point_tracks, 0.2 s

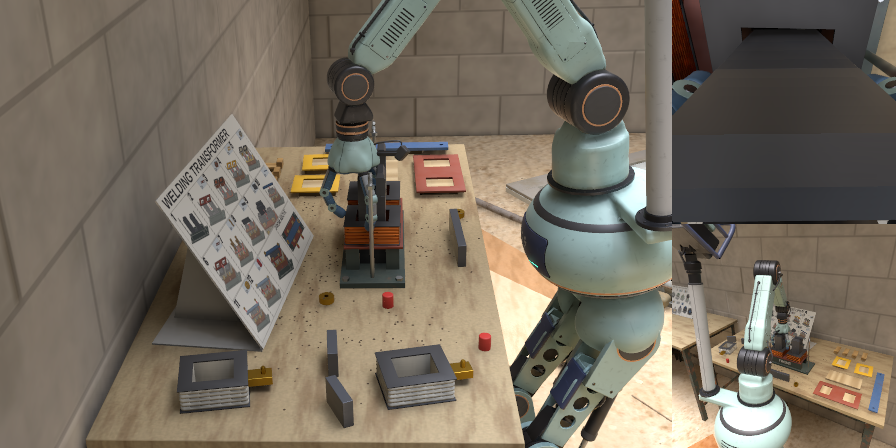R 37 -24 1661, 5 91 42, -56 38 -74, 81, tips 0 -59 147, 50 33 147, -22 14 143. Base. Camera 802, -4 -90 -43
0: (352.2, 150.3, 1.611)
1: (368.9, 200.6, 1.698)
2: (340.0, 220.1, 1.624)
3: (0.000, -0.059, 0.147)
4: (0.050, 0.033, 0.147)
5: (-0.022, 0.014, 0.143)
base: (0.000, 0.000, 0.000)

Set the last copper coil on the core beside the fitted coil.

0: (352.0, 149.2, 1.610)
1: (370.5, 198.7, 1.701)
2: (339.3, 219.9, 1.620)
3: (0.000, -0.064, 0.147)
4: (0.056, 0.034, 0.147)
5: (-0.026, 0.017, 0.143)
